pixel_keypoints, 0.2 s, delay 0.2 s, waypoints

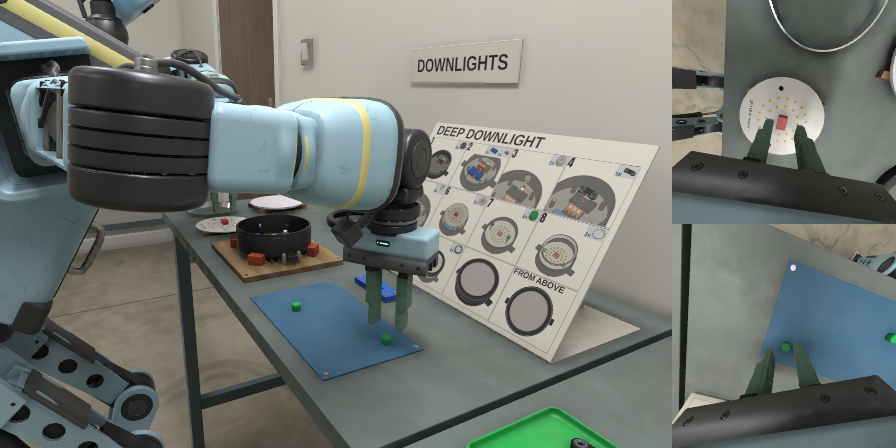R 68 120 633, -1 96 27, -87 -14 47, 27. L -264 -40 1147, -1 96 27, 88 -12 46, 30. Base. Camera 335, 1 -96 -28

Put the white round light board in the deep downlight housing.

R554503501567641501534629500 L386407501398481499379484502 B500500500
